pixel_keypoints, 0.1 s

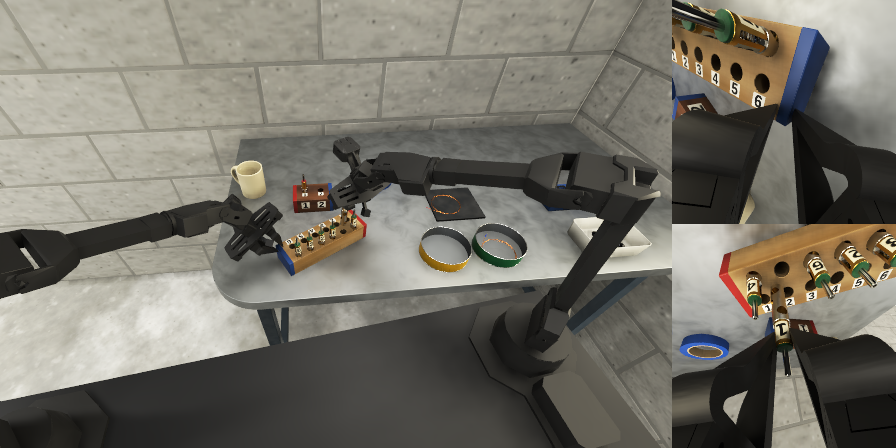R 25 -53 775, -32 27 91, -82 40 -41, 13. L -150 55 784, 42 39 82, -70 71 2, 16. Camera 658, 0 -70 -72

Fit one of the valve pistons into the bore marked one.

R531437519514458514507464518 L409504500436536500444525500
